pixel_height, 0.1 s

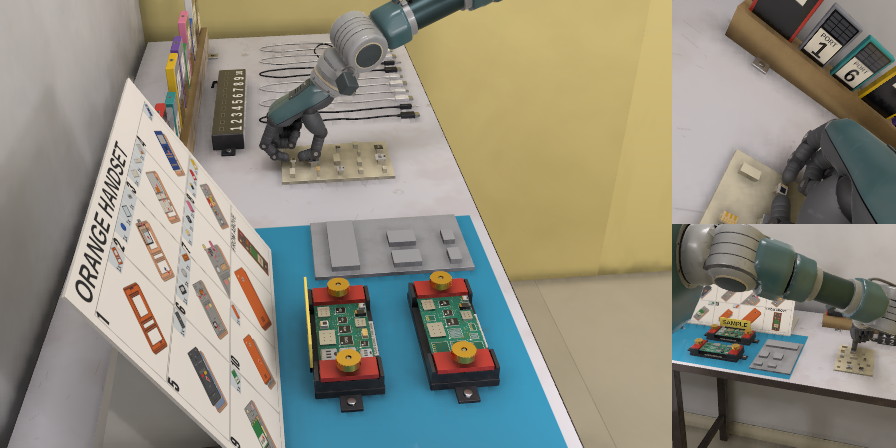R -82 605 1133, -1 100 -1, -100 -1 0, 4, tips 18 33 107, 18 61 108, 7 43 74, -10 41 66, -22 39 59. Base. Camera 616, -1 54 84, 100 2 0

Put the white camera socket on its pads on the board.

R293161011500500500496t500504500i501496500m500500500r500500500l500500500 B500500500
